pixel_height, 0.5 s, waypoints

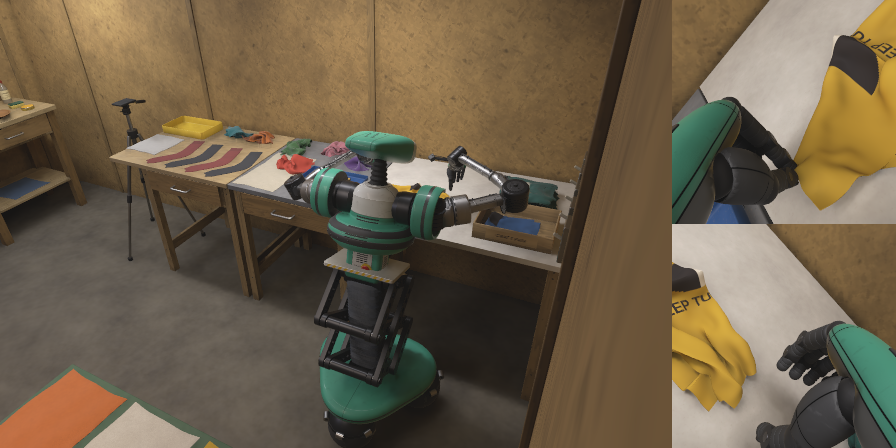R 457 1037 1954, 1 100 5, 24 -5 97, 52, tips 15 13 124, 21 81 125, 4 80 125, -12 81 121, -27 82 110. L 151 1089 2127, 2 100 2, -74 3 -68, 0, tips 14 -43 125, 17 -52 126, 6 -45 63, -10 -43 56, -22 -42 51. Base. Camera 1164, -3 53 85, 100 5 0

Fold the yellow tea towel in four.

R448185107497507501487t500507500i500493500m500493500r500493500l500496500 L378179075500500500500t505467483i507532482m500500500r500500500l500500500 B500500500
